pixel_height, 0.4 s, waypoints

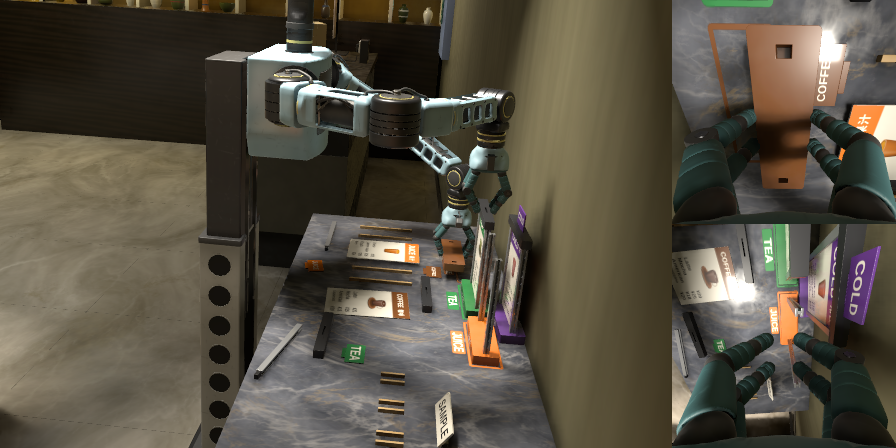R 353 463 1464, 4 100 0, 99 -4 -14, 20, tips 18 -18 131, 19 18 131, -19 18 131, -19 -18 131. L 373 730 1862, 0 100 1, -99 -1 10, 51, tips 18 33 130, 19 -34 131, -19 -34 131, -19 33 131. Base. Camera 782, 2 34 94, 100 -5 0

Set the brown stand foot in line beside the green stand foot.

R484204319500500500499t500501500i500500500m500500500r500500500 L468256039501499499485t500476494i500539486m500539486r500463486 B500500500
